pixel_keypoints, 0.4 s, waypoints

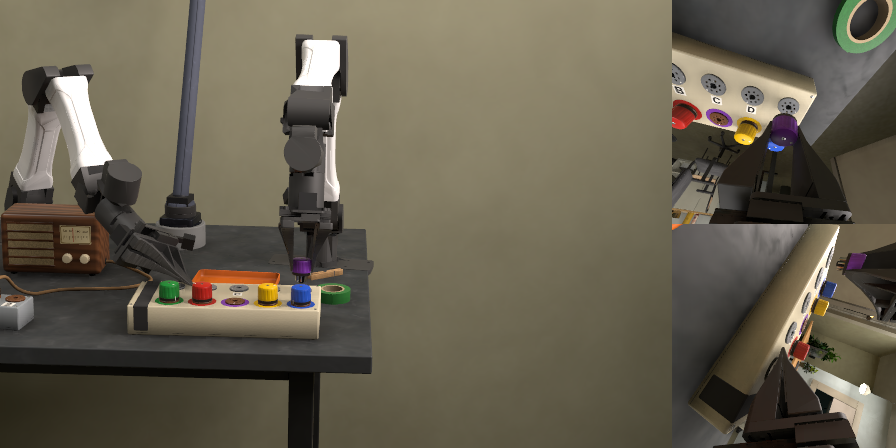R -245 94 1845, 62 58 -53, 59 -79 -17, 0. L -56 66 1823, -4 100 -3, 100 4 9, 30. Camera 618, 2 -97 -25

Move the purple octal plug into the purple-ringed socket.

R313520500 L465449493476559496449559496
